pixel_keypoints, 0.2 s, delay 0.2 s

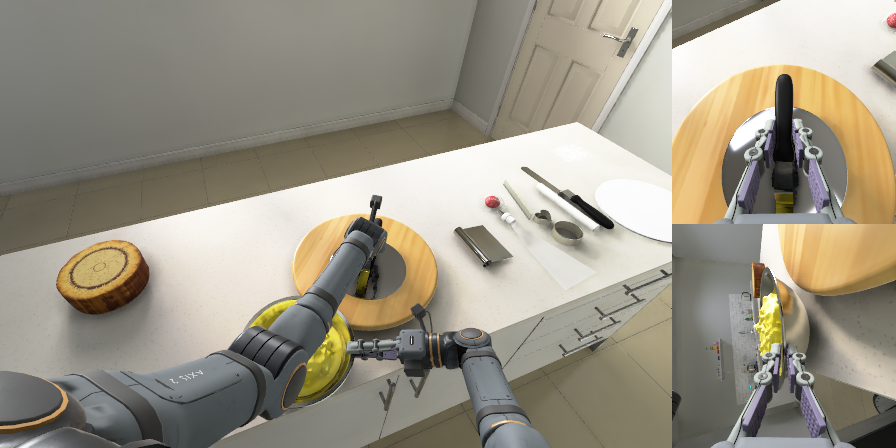R 42 262 730, -94 11 31, 30 70 65, 7. L 94 42 912, 17 7 98, 97 17 -18, 22. Camera 1676, 0 -71 -70

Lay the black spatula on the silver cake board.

R577686500518683503520689496 L532524506538526507531524503
